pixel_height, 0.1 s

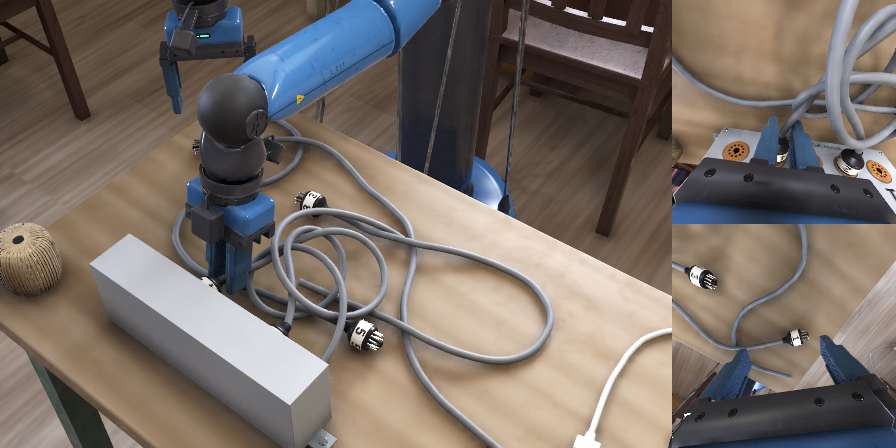R -184 701 926, 2 100 -10, -100 1 -6, 94. L -150 759 658, -13 98 -16, 78 0 -63, 19. Camera 804, -2 72 70, 100 3 0

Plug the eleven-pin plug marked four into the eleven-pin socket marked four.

R214097104500500500500 L225273046500500500499
